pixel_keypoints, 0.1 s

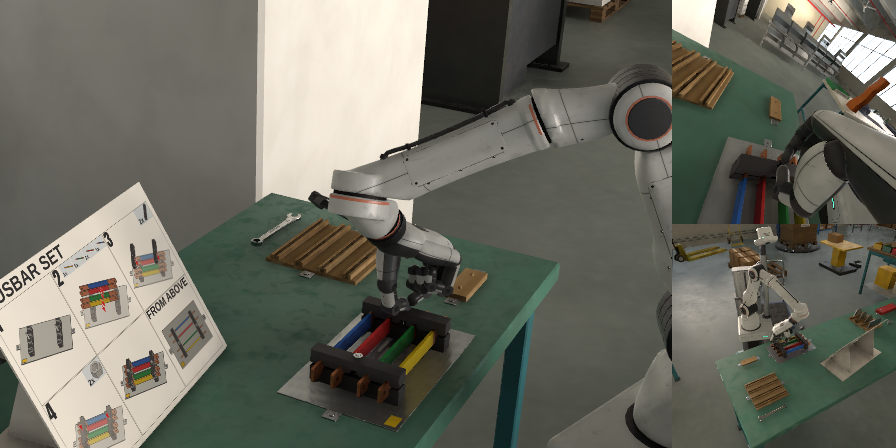R 120 139 1783, 0 89 46, 75 -30 59, 0, tips 24 52 155, 26 80 157, 9 64 91, -14 59 81, -31 59 74. Base. Camera 1772, 4 -91 -41

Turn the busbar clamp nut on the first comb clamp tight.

R570529503563628503576625498t501506498i501494497m500500498r499502498l500500500 B500500500
